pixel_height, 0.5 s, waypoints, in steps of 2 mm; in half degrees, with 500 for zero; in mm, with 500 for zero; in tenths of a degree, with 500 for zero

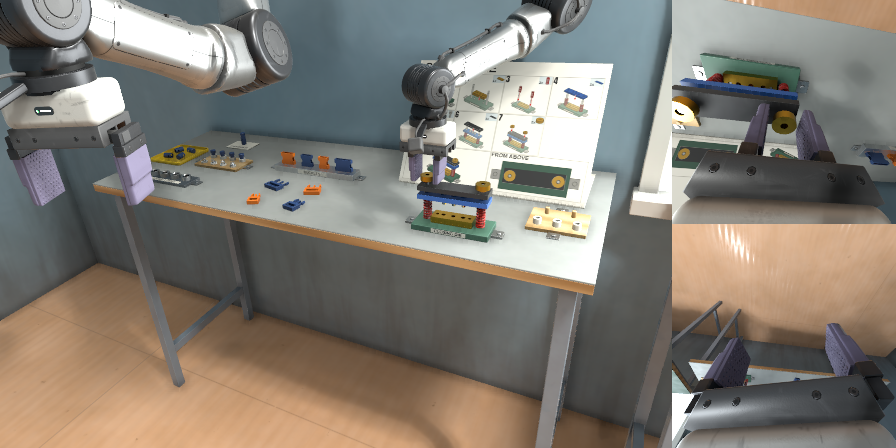R -265 185 470, 0 100 0, -99 0 16, 94. L 150 391 927, 0 100 0, -85 0 53, 36. Base. Camera 1304, -4 47 88, 100 8 0

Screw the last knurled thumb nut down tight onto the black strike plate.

R091186559 L426172457500481500464 B500500500
